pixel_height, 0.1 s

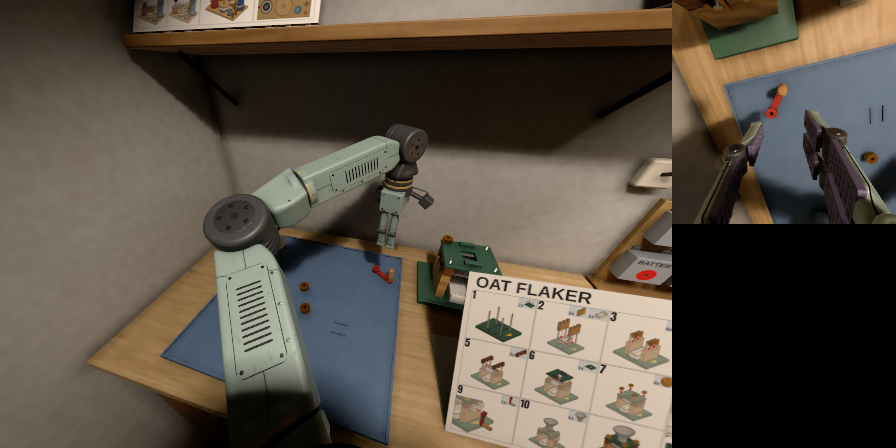R 146 367 491, 0 100 1, -50 1 -87, 42. Base. Camera 551, 0 56 83, 100 0 0

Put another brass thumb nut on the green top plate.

R370240172499473500502 B500500500
